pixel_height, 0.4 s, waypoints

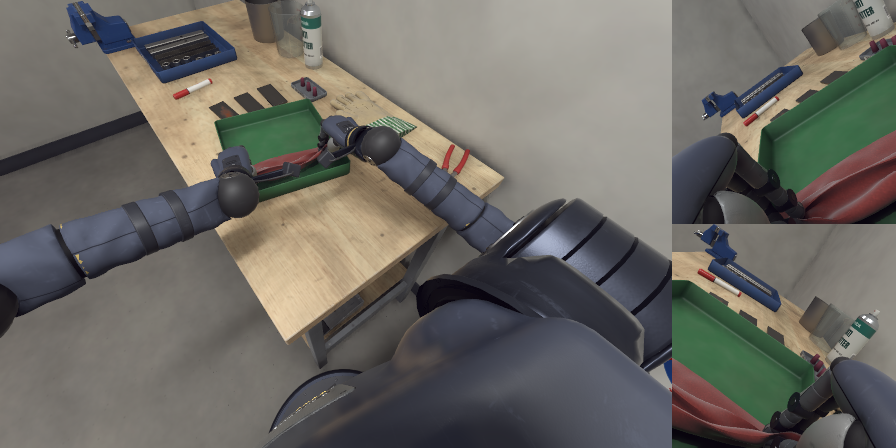R -27 483 560, -28 90 34, -41 -43 80, 0, tips 17 42 125, 23 52 126, 5 50 125, -13 47 122, -28 49 109. L -202 485 469, -8 91 41, 38 41 -83, 0, tips 15 -39 125, 22 -51 126, 3 -46 124, -12 -47 122, -28 -88 110. Camera 526, 0 82 57, 100 0 0

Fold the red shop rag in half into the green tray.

R325150042523502509500t504539477i495474487m499489494r500501500l500500500 L251178035507496504500t506461478i496524488m502508495r500500500l500500500
